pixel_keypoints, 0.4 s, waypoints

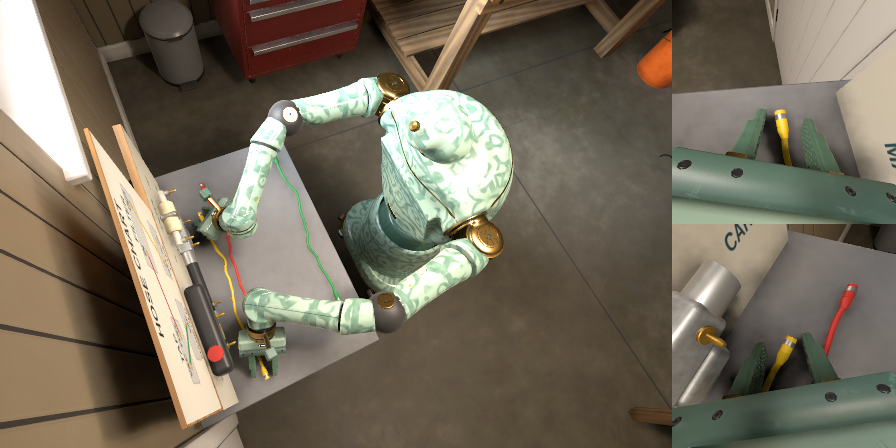R -386 -19 1162, -70 -5 71, 44 -82 38, 42. L -182 374 1034, -3 90 44, -98 5 -17, 42. Base. Camera 1134, 13 -36 -93

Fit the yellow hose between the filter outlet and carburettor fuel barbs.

R386491502359502502371477502 L426663508 B500500500
